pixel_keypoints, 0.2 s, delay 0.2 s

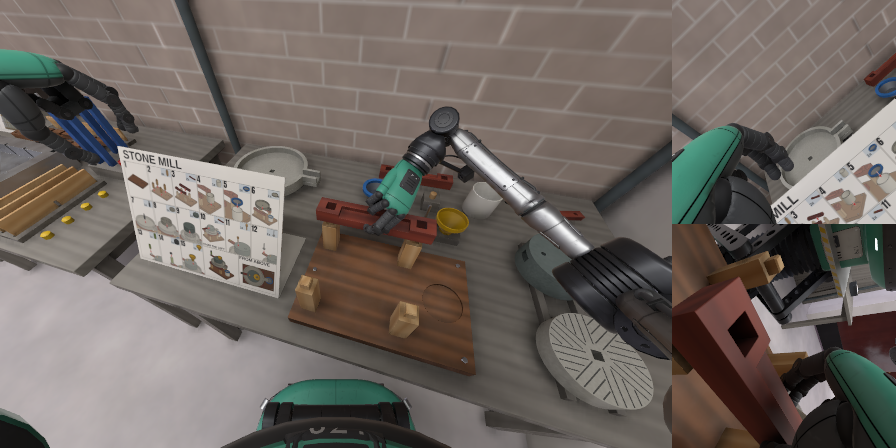R 84 -11 502, -53 42 74, -27 74 -61, 37, tips 16 21 124, 24 73 125, 7 73 125, -10 43 56, -22 42 51. L -329 -122 321, 10 44 89, -41 84 -36, 50, tips 15 -14 124, 24 -79 126, 6 -79 126, -10 -40 66, -21 -39 59. Base. Head 0 42. Camera 550, 0 -64 -77

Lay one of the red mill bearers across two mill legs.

R576455519537486507534507526t504542483i497479494m499479493r500500500l500500500 L146226498249400496290345501t500500500m500500500r500500500l500500500 B500500500 E501500
